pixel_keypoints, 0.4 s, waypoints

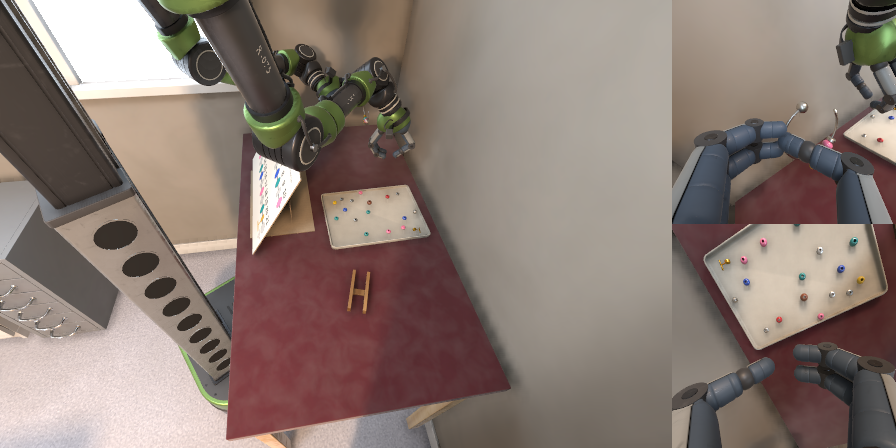R 159 -201 930, 2 71 71, -98 -12 14, 18, tips 0 -18 129, 12 17 131, -12 17 130. L 90 -398 985, 97 26 -1, -25 95 -18, 0, tips 0 3 129, 12 -6 132, -12 -6 132. Base. Camera 732, 2 -64 -77

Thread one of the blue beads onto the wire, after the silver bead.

R571405513569455515560452516t500501501i500499500m500499500 L491298500526315500528307500t500494496i500506496m500505497 B500500500
